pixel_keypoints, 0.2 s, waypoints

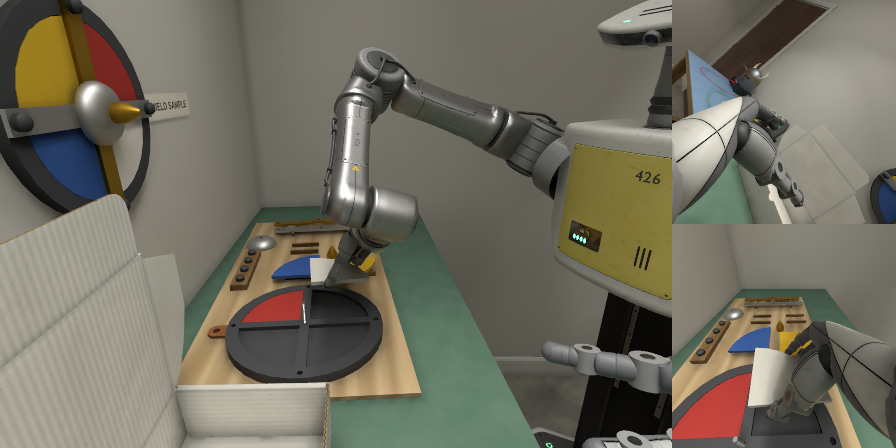R -2 90 772, -50 74 45, 29 -34 89, 57, tips 10 1 134, 17 101 135, 7 47 74, -11 44 66. L 166 116 257, -94 -10 31, 33 -25 91, 104, tips 9 10 133, 25 -112 135, 6 -113 135, -11 -113 131. Base. Camera 452, -4 -94 -34

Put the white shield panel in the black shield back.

R529525490491600497503576489t499502500i500499500m500500502r500499502 L910824502722677502770859503 B500500500
